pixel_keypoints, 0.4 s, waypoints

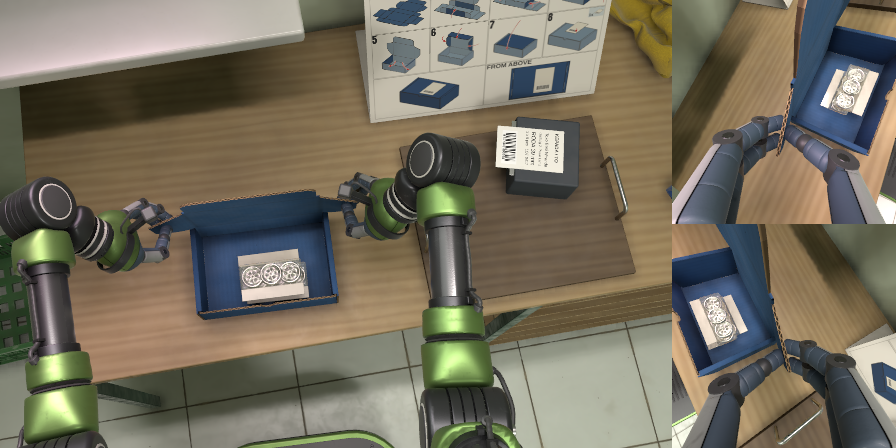R 21 -32 1236, -46 -9 88, 26 -97 3, 0, tips 0 -7 144, 12 6 146, -12 9 146. L -271 4 1227, 37 -19 91, 48 88 -1, 0, tips 0 8 145, 12 -6 146, -12 -8 147. Base. Camera 1354, 0 -27 -96

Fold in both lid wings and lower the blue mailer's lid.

R535540499500508499509495499t500515492i500489495m500487495 L304584501343538500332528500t500485492i500510495m500514494 B500500500
